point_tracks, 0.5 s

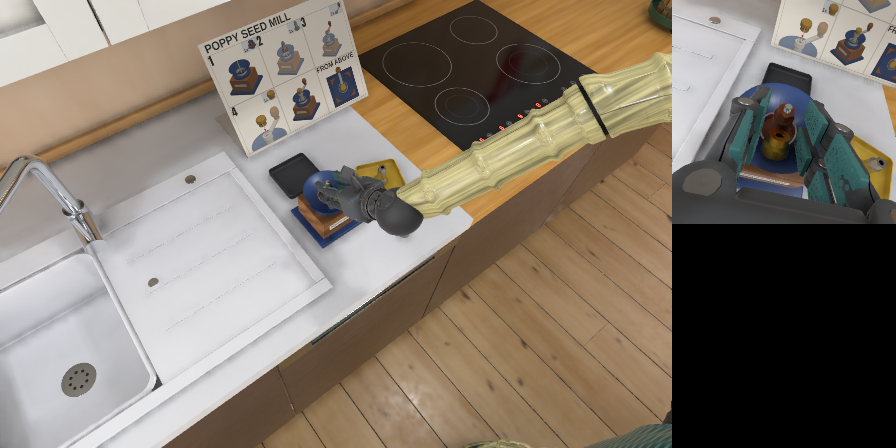R -6 -80 965, -51 -25 82, 79 -51 34, 36. Camera 908, 0 -54 -84
0: (363.0, 197.8, 0.866)
1: (322.0, 192.9, 0.956)
2: (342.0, 180.6, 0.974)

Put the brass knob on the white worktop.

0: (364.0, 196.9, 0.861)
1: (329.2, 188.1, 0.956)
2: (336.4, 183.7, 0.963)
